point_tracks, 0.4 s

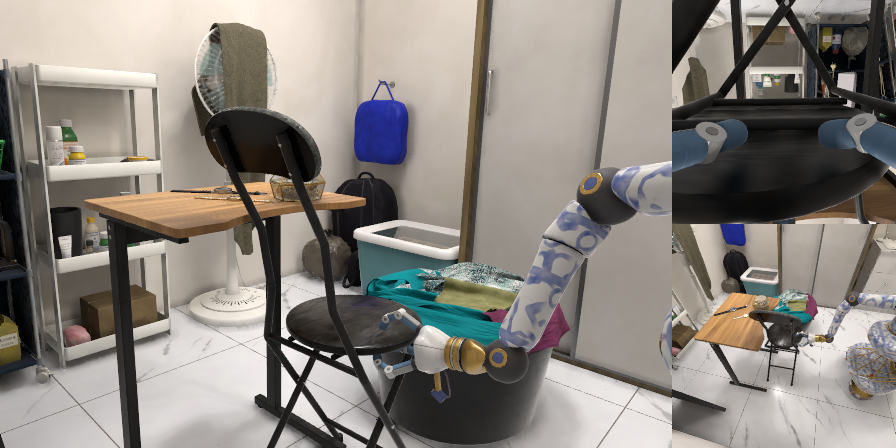R 98 243 1016, -77 3 64, -60 -37 -71, 55, tips 0 -36 139, 30 17 138, -30 17 138. Base. Camera 875, 2 -98 -21
0: (436.1, 349.7, 0.940)
1: (392.7, 345.5, 1.043)
2: (373.1, 338.2, 0.990)
3: (0.000, -0.036, 0.139)
4: (0.030, 0.017, 0.138)
5: (-0.030, 0.017, 0.138)
base: (0.000, 0.000, 0.000)

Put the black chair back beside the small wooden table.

0: (436.1, 349.7, 0.940)
1: (391.5, 345.1, 1.039)
2: (374.5, 338.7, 0.993)
3: (0.000, -0.032, 0.134)
4: (0.025, 0.015, 0.133)
5: (-0.025, 0.015, 0.133)
